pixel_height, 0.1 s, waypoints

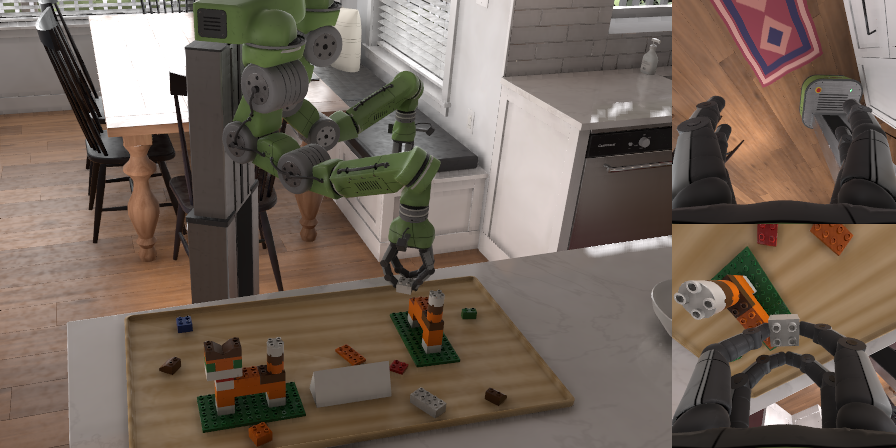R 180 842 1391, 0 100 -1, -95 0 32, 24, tips 18 -19 145, 18 21 146, -18 6 140, -18 -3 140. L 231 909 2174, 0 100 0, -20 0 -98, 126, tips 18 74 147, 18 -74 147, -18 -74 147, -18 74 147. Base. Camera 982, 1 46 89, 100 -3 0

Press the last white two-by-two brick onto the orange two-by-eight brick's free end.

R413276129500456501487t500535480i499452470m500470480r500528480 L400165072500500500500 B500500500
